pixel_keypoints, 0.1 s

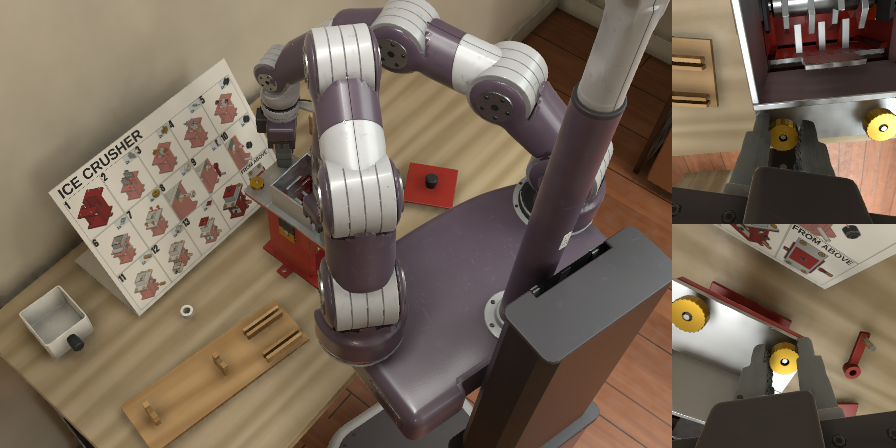R -96 -131 1530, 1 57 82, 2 -82 57, 24. L -2 20 1427, 0 56 83, 84 -45 30, 25. Base. Camera 1364, 0 -56 -83

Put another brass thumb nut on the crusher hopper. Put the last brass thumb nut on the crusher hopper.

R445333501446402506451392496 L497454500503515496492515505 B500500500
